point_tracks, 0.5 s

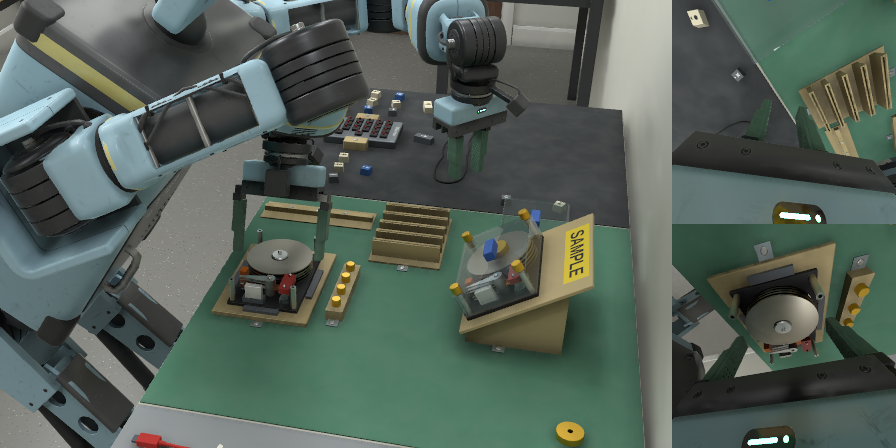R -83 33 1336, -9 99 12, 97 11 -20, 110. L 207 -90 1475, 0 86 51, -83 28 -47, 35. Base. Camera 765, 0 -86 -51
0: (284.5, 163.0, 1.322)
1: (234.6, 240.9, 1.349)
2: (321.3, 251.4, 1.323)
10: (470.8, 96.0, 1.413)
11: (451.5, 170.5, 1.462)
12: (478.2, 161.7, 1.488)
base: (0.000, 0.000, 0.000)

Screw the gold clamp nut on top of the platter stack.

0: (315.4, 151.7, 1.258)
1: (277.5, 234.8, 1.287)
2: (340.6, 242.3, 1.268)
10: (538.6, 115.6, 1.342)
11: (511.8, 187.2, 1.407)
12: (548.9, 189.8, 1.399)
